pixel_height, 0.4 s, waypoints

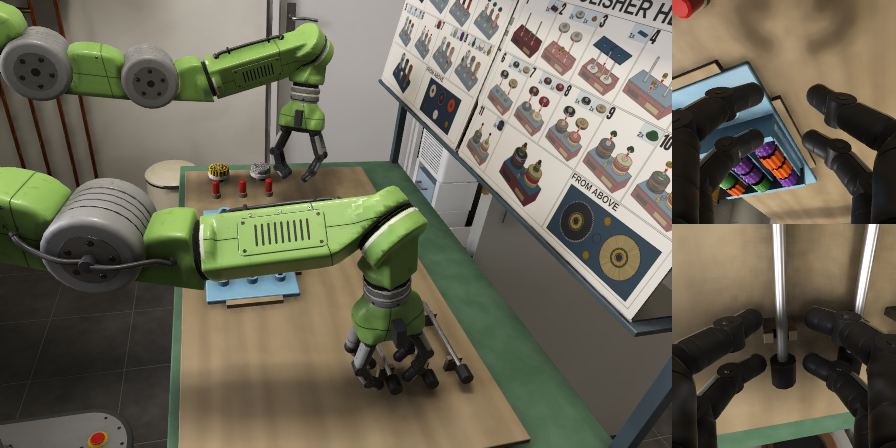R 127 540 464, 17 98 4, 96 -18 24, 26, tips 18 -21 147, 18 21 147, -18 21 146, -18 -21 146. L -41 472 918, -4 97 -25, 99 0 -16, 28, tips 18 22 147, 18 -22 146, -18 -22 147, -18 22 146. Base. Camera 582, 5 54 84, 100 -9 0

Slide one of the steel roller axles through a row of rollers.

R388367042501500501484t500509500i500492500m500492500r500508500 L296171110500500500499i500500500m500500500r500500500 B500500500
